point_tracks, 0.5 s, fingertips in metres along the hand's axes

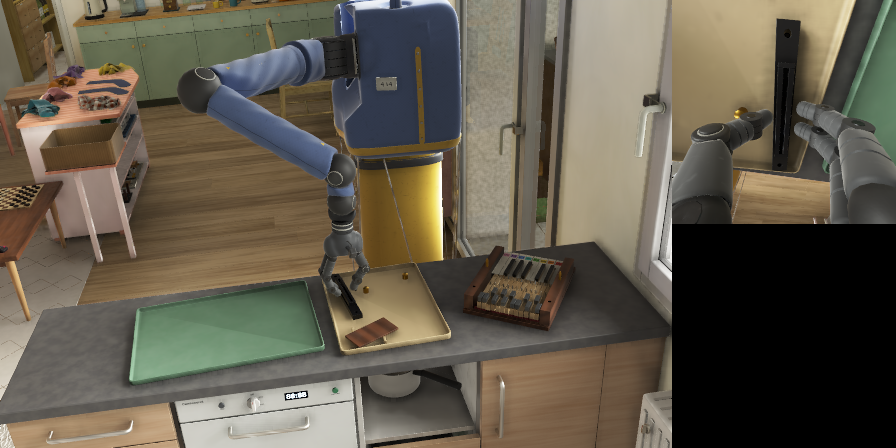R 25 176 2040, 4 90 44, -96 15 -23, 30, tips 0 -27 177, 15 26 178, -15 25 178. Base. Camera 1131, -8 -89 -45
0: (342.3, 247.4, 1.987)
1: (352.0, 283.1, 2.045)
2: (335.4, 286.1, 2.034)
3 thumb: (0.000, -0.027, 0.177)
4 index: (0.015, 0.026, 0.178)
5 middle: (-0.015, 0.025, 0.178)
base: (0.000, 0.000, 0.000)

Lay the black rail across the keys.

0: (342.5, 250.6, 1.992)
1: (352.4, 286.1, 2.050)
2: (335.6, 289.2, 2.038)
3 thumb: (0.000, -0.027, 0.176)
4 index: (0.015, 0.027, 0.179)
5 middle: (-0.015, 0.026, 0.178)
